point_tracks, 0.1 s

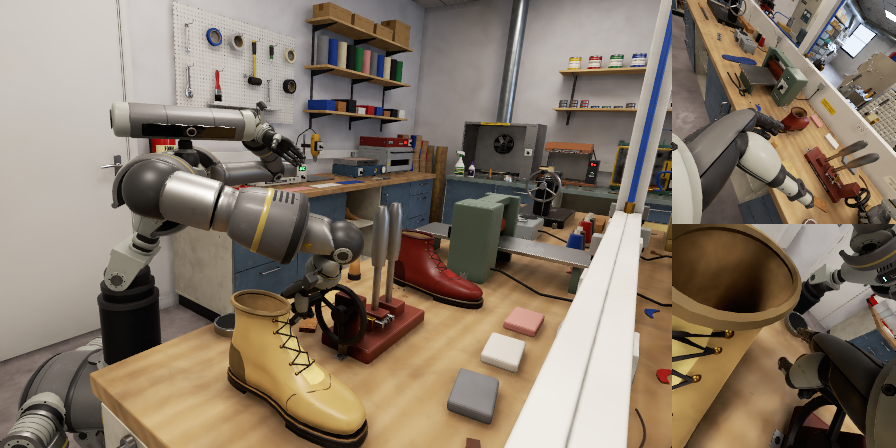R -70 197 742, 2 98 19, -80 -9 60, 56, tips 22 57 93, 23 122 80, 4 129 86, -8 26 75, -16 31 79. L -142 -212 1183, 31 60 -74, -82 -23 -53, 81, tips 13 10 103, 18 -89 104, 3 -89 105, -11 -90 102, -24 -88 86. Camera 441, 5 -97 -23
0: (294.7, 266.6, 0.719)
1: (313.0, 333.5, 0.719)
2: (282.8, 323.3, 0.764)
3: (0.022, 0.057, 0.093)
4: (0.023, 0.122, 0.080)
5: (0.004, 0.129, 0.086)
6: (-0.008, 0.026, 0.075)
7: (-0.016, 0.031, 0.079)
10: (279.0, 134.5, 1.272)
11: (272.3, 146.3, 1.156)
12: (302.0, 157.2, 1.210)
13: (0.013, 0.010, 0.103)
14: (0.018, -0.089, 0.104)
15: (0.003, -0.089, 0.105)
16: (-0.011, -0.090, 0.102)
17: (-0.024, -0.088, 0.086)

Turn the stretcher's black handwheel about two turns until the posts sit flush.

0: (297.9, 256.7, 0.713)
1: (316.7, 323.3, 0.709)
2: (292.3, 317.8, 0.747)
3: (0.022, 0.064, 0.088)
5: (0.004, 0.131, 0.083)
6: (-0.008, 0.026, 0.076)
7: (-0.014, 0.029, 0.077)
10: (278.7, 134.5, 1.273)
11: (272.0, 146.2, 1.157)
12: (301.7, 157.1, 1.211)
